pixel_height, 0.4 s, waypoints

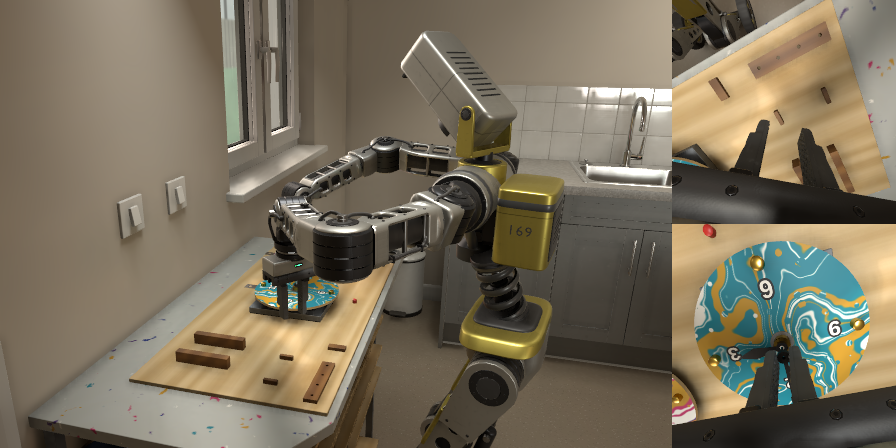R -98 553 1319, -2 100 1, -29 0 -96, 13. L -83 509 1019, 0 100 0, -82 0 -58, 33. Base. Camera 651, 0 30 95, 100 -1 0

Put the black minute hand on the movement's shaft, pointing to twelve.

R295276087500500500487 L292309142 B500500500
